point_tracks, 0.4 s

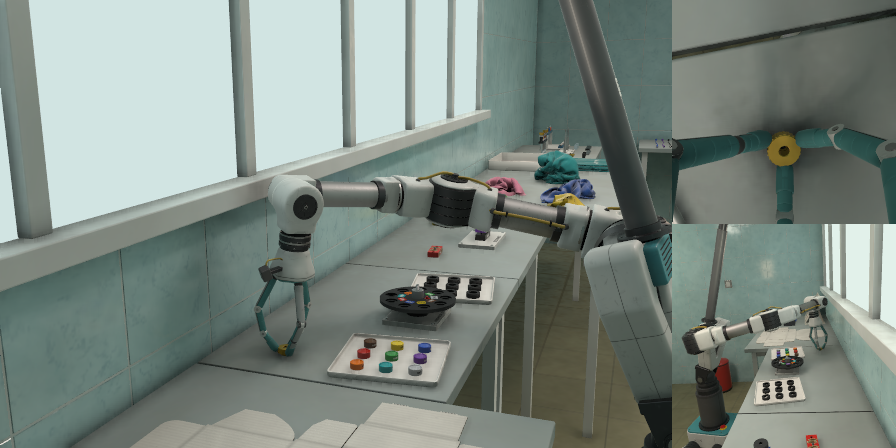R -98 239 1401, -10 96 26, -43 -27 86, 23, tips 0 -18 198, 16 9 198, -15 9 198. Base. Camera 1361, -2 -98 -21
0: (289.6, 288.0, 1.370)
1: (288.5, 350.6, 1.382)
2: (280.4, 341.4, 1.419)
3: (0.000, -0.018, 0.198)
4: (0.016, 0.009, 0.198)
5: (-0.015, 0.009, 0.198)
base: (0.000, 0.000, 0.000)

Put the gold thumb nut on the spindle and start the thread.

0: (297.5, 288.8, 1.363)
1: (300.4, 350.8, 1.378)
2: (294.7, 345.6, 1.402)
3: (0.000, -0.015, 0.197)
4: (0.008, 0.005, 0.196)
5: (-0.009, 0.005, 0.196)
